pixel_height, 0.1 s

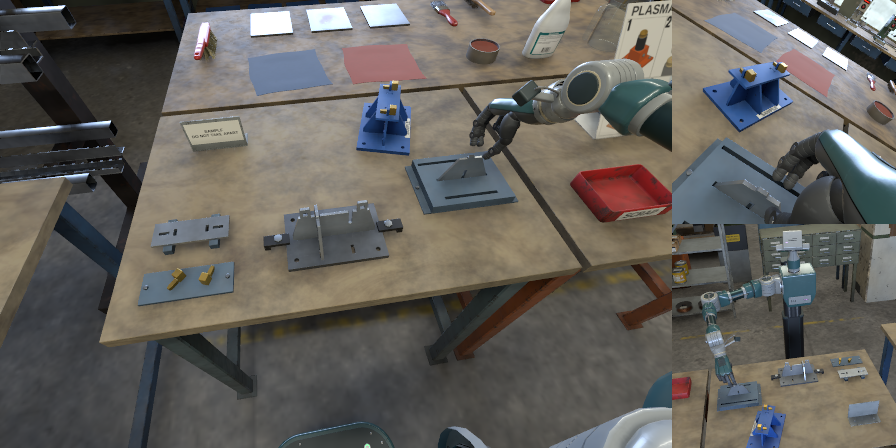R 305 441 518, -18 98 -3, -22 -1 97, 26, tips 15 26 124, 24 67 125, 6 67 126, -10 40 66, -21 39 59. Base. Head -10 54. Camera 555, 0 81 59, 100 0 0

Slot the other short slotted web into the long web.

R484148106501506499501t500499501i501500500m500500500l499499499 B500500500 E500500
